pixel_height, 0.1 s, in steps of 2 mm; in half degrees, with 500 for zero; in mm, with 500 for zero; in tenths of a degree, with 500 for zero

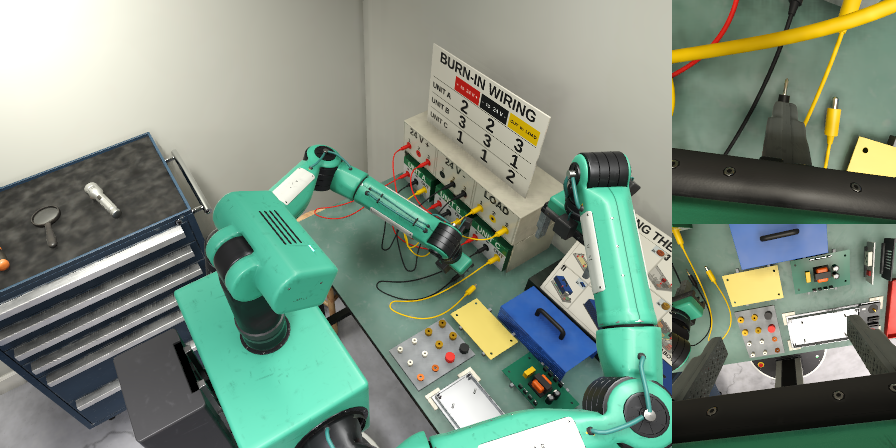R 395 788 600, 0 100 0, 50 0 -86, 110. L 264 1152 833, 30 92 25, 62 1 -78, 0. Base. Camera 2004, -5 75 66, 100 7 0

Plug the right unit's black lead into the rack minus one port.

R563250608500500500500 L455272415501499499500 B500500500
